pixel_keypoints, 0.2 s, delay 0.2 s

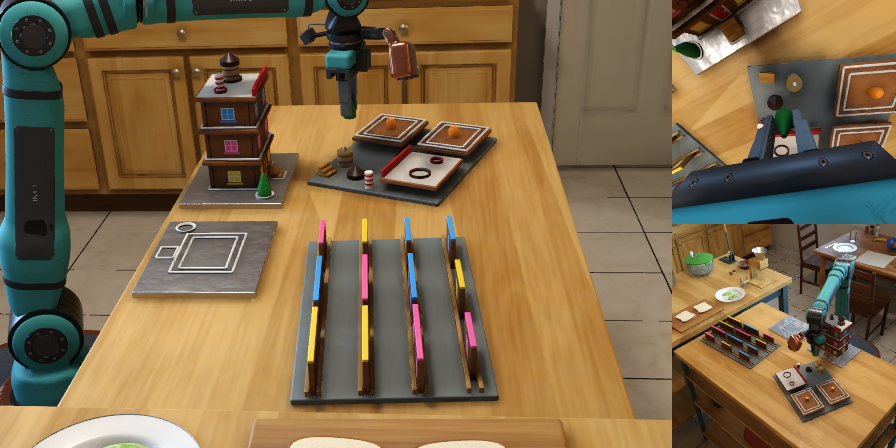R 25 -229 1758, 5 89 45, 31 -45 84, 25. Base. Camera 1597, -5 -89 -45

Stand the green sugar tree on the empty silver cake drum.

R452210444452310447460300445 B500500500
